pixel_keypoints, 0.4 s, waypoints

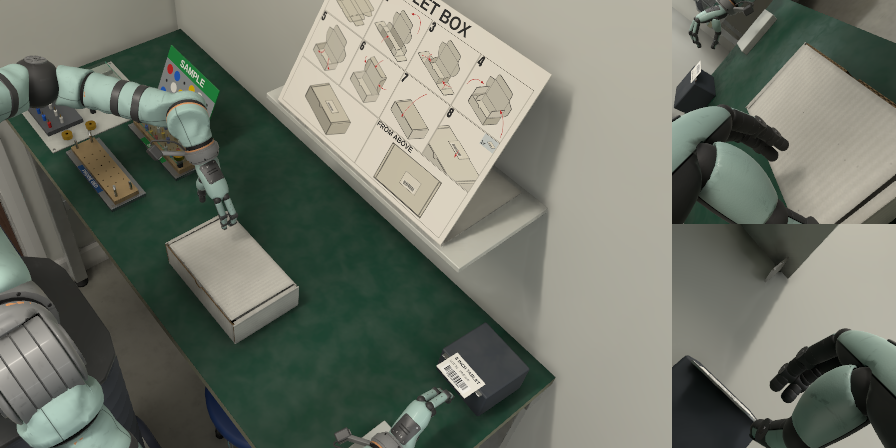R 171 307 1227, 61 -4 79, 46 -80 -39, 26, tips 13 20 105, 18 59 105, 4 59 105. L -241 -26 1432, -11 60 79, -65 -65 39, 67, tips 13 1 105, 17 -79 105, 3 -79 105. Base. Camera 1216, 6 -65 -76

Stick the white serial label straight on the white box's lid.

R588774536618760531631734530t500500500i500499500m500500500 L378420501367460500391499502t500500500i500500500m500500500 B500500500
